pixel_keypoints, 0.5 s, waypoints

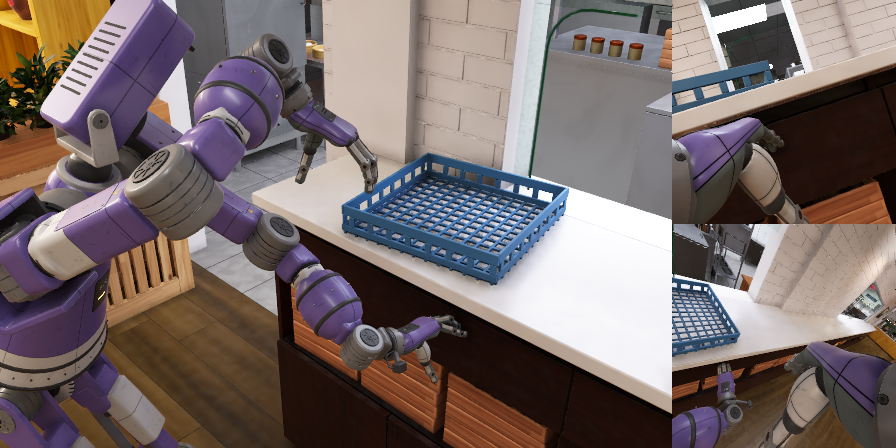R -1 -75 1089, 2 88 48, 98 7 -16, 96, tips 15 -12 123, 21 106 124, 4 106 125, -13 107 122. L 236 277 1388, 62 60 50, -54 79 -28, 96, tips 15 11 123, 21 -104 125, 4 -105 125, -13 -107 121. Camera 991, -2 -88 -48

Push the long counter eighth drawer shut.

R497328500 L579648502597727502624658502t500500500i500500500m500500500r501503501
